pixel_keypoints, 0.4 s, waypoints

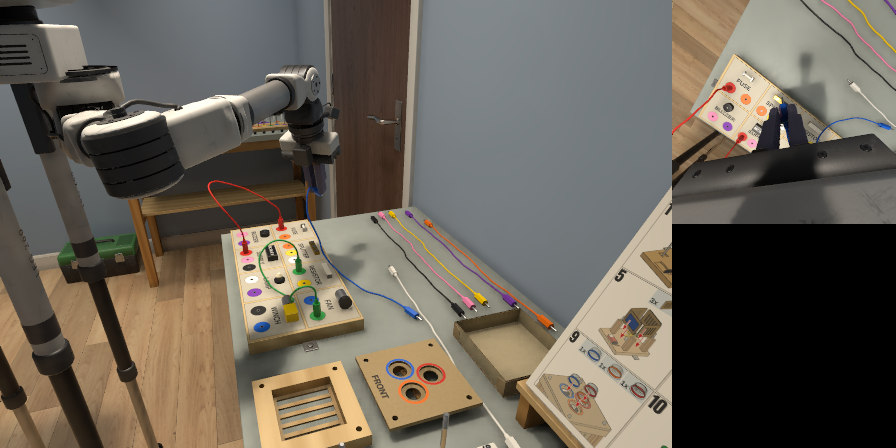R -40 -80 901, 12 78 61, 92 14 -37, 12. Base. Camera 1285, -3 -90 -43

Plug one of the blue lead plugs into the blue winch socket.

R454375371451471346458475343
